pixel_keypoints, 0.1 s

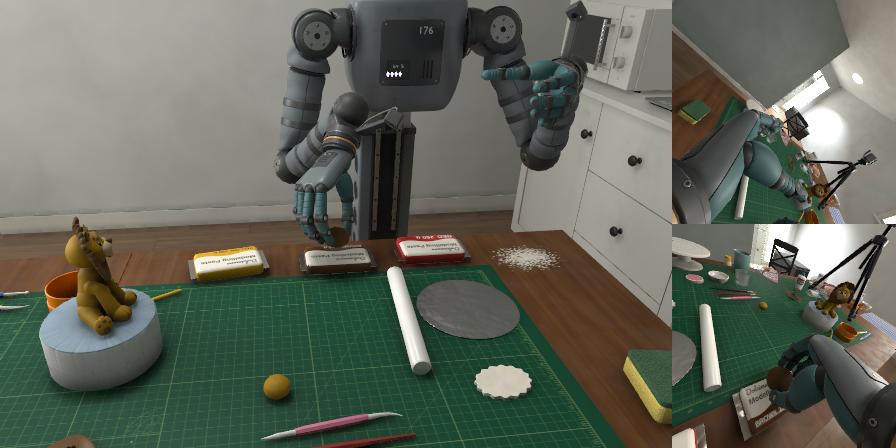R -2 14 885, 14 98 17, -64 22 -74, 38, tips 15 17 125, 21 70 126, 4 71 126, -12 64 122, -28 66 109. L 255 -202 771, -94 14 -32, -35 -43 83, 96, tips 15 12 123, 21 -106 124, 4 -106 125, -13 -107 122, -28 -104 102. Camera 478, 1 -90 -44

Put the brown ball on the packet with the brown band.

R490414520508515514492525527t500504500i500497499m500499500r500500500l500500500 L741283500
